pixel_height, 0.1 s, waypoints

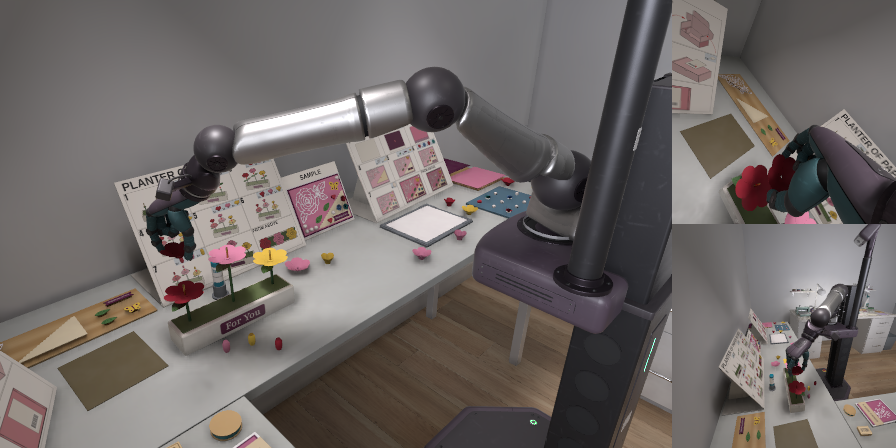R -311 429 779, -3 100 1, -92 -4 40, 32, tips 15 14 124, 15 78 125, 7 43 72, -10 41 64, -22 40 58. Base. Camera 645, -1 44 90, 100 2 0

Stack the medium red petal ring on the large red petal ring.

R175273170500502500497t500502500i500498500m500500500r500500500l500500500 B500499500
